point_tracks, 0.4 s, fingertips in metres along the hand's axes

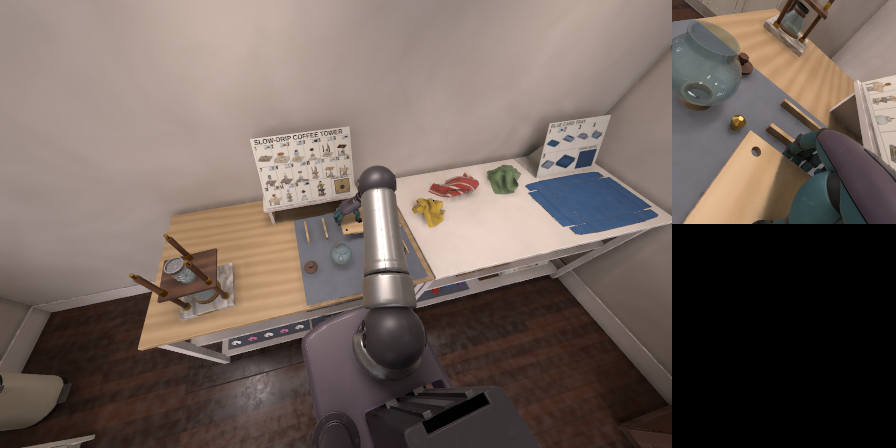R 58 -12 1067, -1 60 80, -97 18 -14, 70, tips 16 5 125, 21 90 125, 4 90 125, -13 90 122, -28 87 109. Base. Camera 919, 0 -60 -80
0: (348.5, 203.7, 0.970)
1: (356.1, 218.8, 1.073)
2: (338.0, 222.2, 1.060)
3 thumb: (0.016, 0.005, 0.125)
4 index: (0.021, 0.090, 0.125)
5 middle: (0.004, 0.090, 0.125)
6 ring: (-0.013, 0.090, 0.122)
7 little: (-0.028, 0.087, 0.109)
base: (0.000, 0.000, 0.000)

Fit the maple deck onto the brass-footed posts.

0: (349.8, 187.5, 0.880)
1: (356.6, 205.9, 0.982)
2: (340.1, 208.9, 0.972)
3 thumb: (0.015, 0.029, 0.123)
4 index: (0.021, 0.078, 0.125)
5 middle: (0.004, 0.084, 0.124)
6 ring: (-0.012, 0.086, 0.122)
